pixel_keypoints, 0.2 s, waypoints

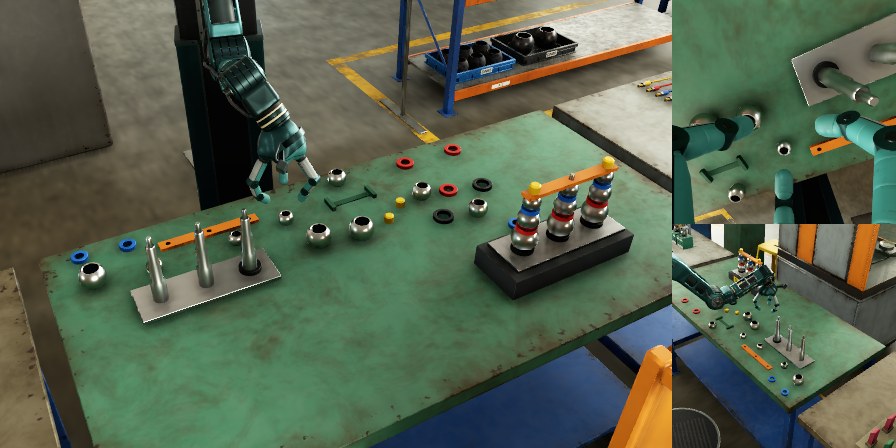R -104 -65 1395, -1 78 62, -90 -28 34, 64, tips 0 -40 147, 35 20 147, -35 20 147. Base. Camera 1806, 0 -79 -62

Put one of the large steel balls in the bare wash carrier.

R463388529483470526448453528t500500500i500500500m500500500 B500500500
